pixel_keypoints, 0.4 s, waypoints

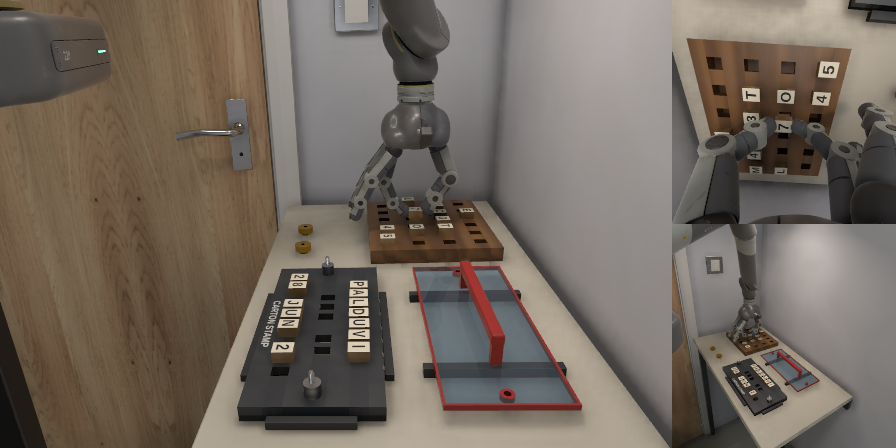R 137 -35 873, 5 93 36, -100 4 4, 18, tips 0 -22 175, 30 103 172, 0 19 178, -30 104 172. Camera 354, -4 -93 -36

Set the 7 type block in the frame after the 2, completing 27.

R567346429573455432559457432t500514495i500492505m500478491r500495503
